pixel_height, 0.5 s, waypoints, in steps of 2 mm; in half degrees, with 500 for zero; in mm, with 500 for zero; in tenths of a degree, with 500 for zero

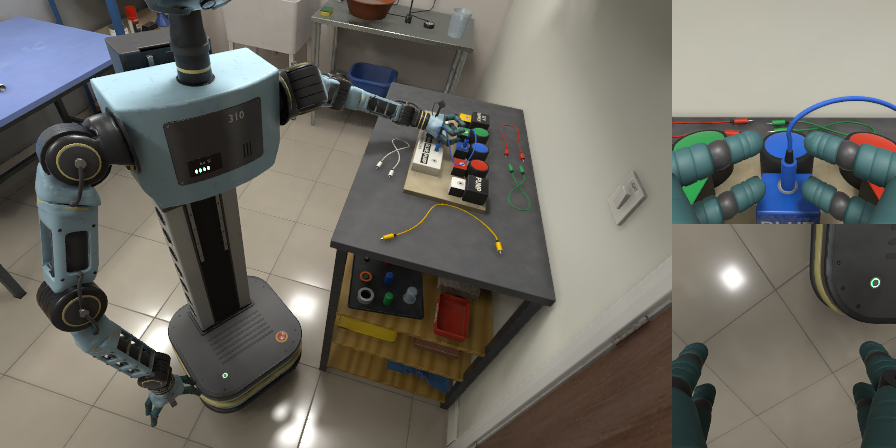R -357 1163 376, 0 100 0, 76 0 65, 112, tips 19 -66 131, 19 66 131, -19 66 131, -19 -66 131. L 505 660 1108, 96 7 -29, -29 0 -96, 25, tips 19 20 109, 19 -21 109, -19 -20 109, -19 20 109. Base. Camera 1612, 7 72 69, 100 -9 0

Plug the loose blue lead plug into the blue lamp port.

R173401225t500500500i500500500m500500500r500500500 L465106520510478546499t500500500i500501500m500500500r500499500 B500500500
